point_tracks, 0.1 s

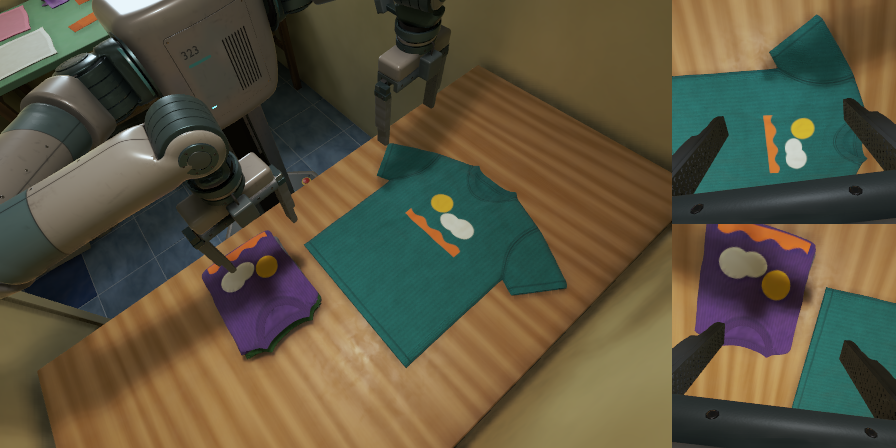R -134 27 582, 11 47 88, 74 -63 25, 128. L 147 -217 675, 11 47 88, 74 -63 25, 128. Base. Camera 1540, -11 -47 -87
0: (234.4, 203.1, 0.477)
1: (225.6, 265.6, 0.564)
2: (291.6, 212.5, 0.601)
10: (411.8, 66.3, 0.570)
11: (429.7, 98.7, 0.694)
12: (380.9, 138.1, 0.657)
base: (0.000, 0.000, 0.000)

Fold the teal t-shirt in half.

0: (232.1, 200.3, 0.477)
1: (223.8, 263.5, 0.564)
2: (289.9, 210.4, 0.600)
10: (409.9, 63.8, 0.570)
11: (428.4, 96.8, 0.693)
12: (379.4, 136.1, 0.656)
base: (0.014, -0.001, -0.034)
